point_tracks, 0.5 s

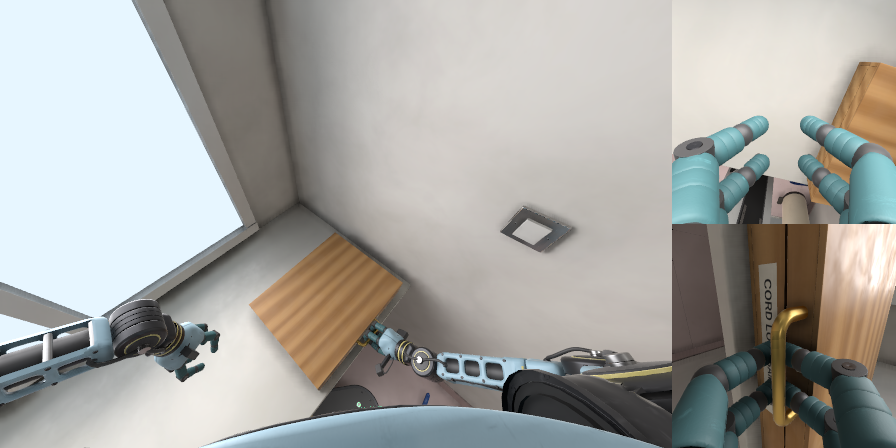R 111 360 742, -54 4 84, -50 -82 -28, 0, tips 19 -9 130, 19 0 127, -19 -1 127, -19 -10 130. L -325 312 540, 0 64 77, 46 -68 57, 25, tips 19 21 131, 19 -20 131, -19 -20 131, -19 20 131. Base. Head -8 50. Camera 857, 0 -64 -77
0: (396.7, 346.7, 0.642)
1: (370.0, 333.6, 0.745)
2: (367.2, 329.5, 0.739)
3: (0.019, -0.009, 0.130)
4: (0.019, 0.000, 0.127)
5: (-0.019, -0.001, 0.127)
6: (-0.019, -0.010, 0.130)
10: (172.2, 340.7, 0.448)
11: (207.4, 343.3, 0.553)
12: (192.6, 362.0, 0.527)
13: (0.019, 0.021, 0.131)
14: (0.019, -0.020, 0.131)
15: (-0.019, -0.020, 0.131)
16: (-0.019, 0.020, 0.131)
base: (0.000, 0.000, 0.000)
head: (-0.139, 0.873)

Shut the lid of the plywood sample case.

0: (397.8, 346.9, 0.636)
1: (370.9, 333.9, 0.739)
2: (368.1, 329.7, 0.734)
3: (0.019, 0.012, 0.118)
4: (0.019, -0.024, 0.109)
5: (-0.019, -0.025, 0.109)
6: (-0.019, 0.022, 0.109)
10: (172.3, 340.7, 0.448)
11: (207.5, 343.2, 0.553)
12: (192.7, 362.1, 0.527)
head: (-0.136, 0.873)
